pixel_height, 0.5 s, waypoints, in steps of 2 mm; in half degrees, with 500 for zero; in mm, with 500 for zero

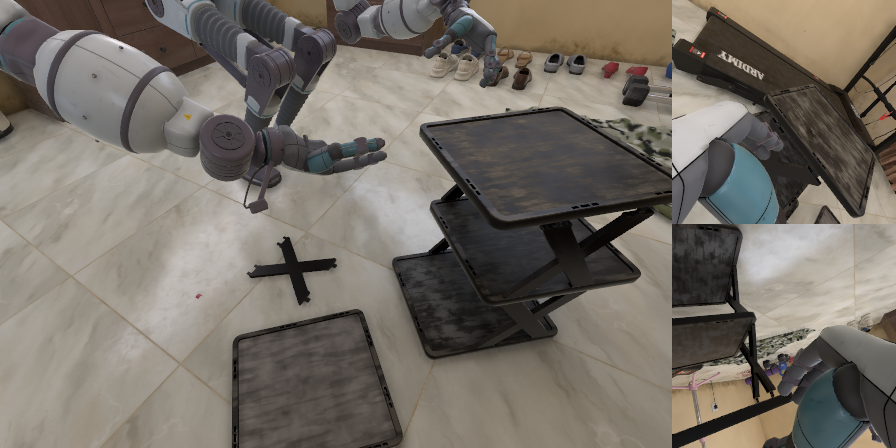R 56 304 511, 97 -22 -6, 19 65 74, 52, tips 22 22 153, 30 94 155, 6 95 154. L 277 257 800, -53 40 -75, -85 -24 47, 119, tips 21 13 152, 30 -130 154, 6 -130 154. Camera 738, -3 69 72, 100 4 0

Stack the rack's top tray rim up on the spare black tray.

R389171212415485512501t500500500i500500500m500501500
